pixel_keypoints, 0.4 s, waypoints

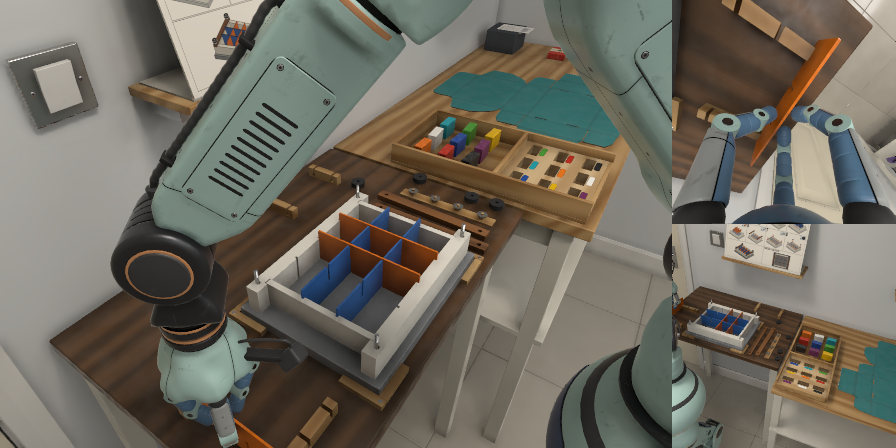R -128 216 523, 2 80 60, -58 50 -64, 19, tips 0 -18 147, 15 9 147, -15 9 147. Base. Camera 554, -2 -79 -61

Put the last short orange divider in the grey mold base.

R366683500395770492378797508t500507500i493496500m507496500 B500500500
